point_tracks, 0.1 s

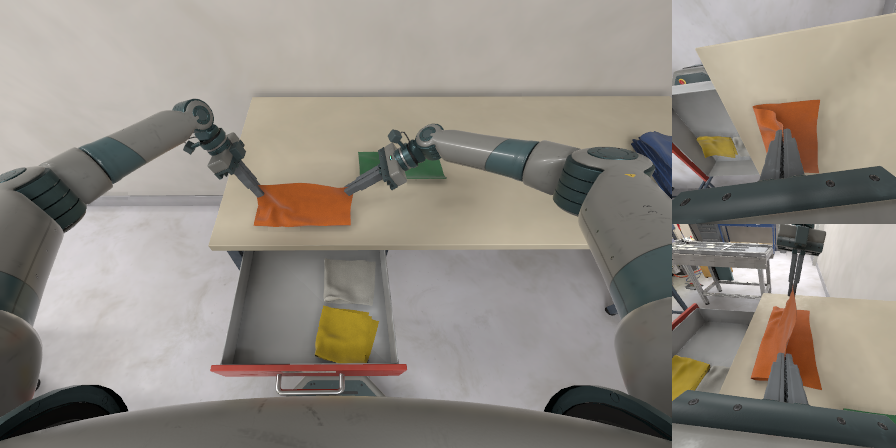R 40 -102 821, -79 40 47, 0 -76 65, 2. L -229 -97 830, 41 60 69, 0 -76 65, 2. Base. Head 0 55. Camera 1508, 0 -57 -82
0: (384.1, 168.5, 0.765)
1: (348.8, 191.1, 0.814)
2: (348.5, 186.0, 0.828)
10: (231.4, 160.2, 0.747)
11: (258.9, 187.9, 0.837)
12: (257.6, 193.0, 0.823)
base: (0.000, 0.000, 0.000)
head: (0.001, 0.959)

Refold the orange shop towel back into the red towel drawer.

0: (381.8, 168.5, 0.801)
1: (348.1, 190.6, 0.848)
2: (347.9, 186.4, 0.862)
10: (237.1, 160.2, 0.786)
11: (262.1, 188.4, 0.872)
12: (260.9, 192.6, 0.858)
